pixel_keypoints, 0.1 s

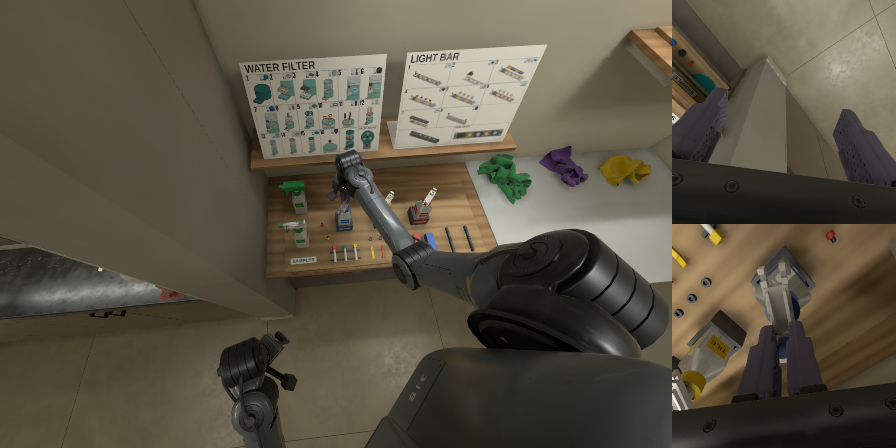R 39 -97 946, 0 43 90, -90 -39 19, 12. L -173 348 651, 0 43 90, -64 69 -33, 94. Base. Head -50 65. Camera 1886, 0 -43 -90

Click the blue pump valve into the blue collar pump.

R510435502512463503507461501 L421699500 B500500500
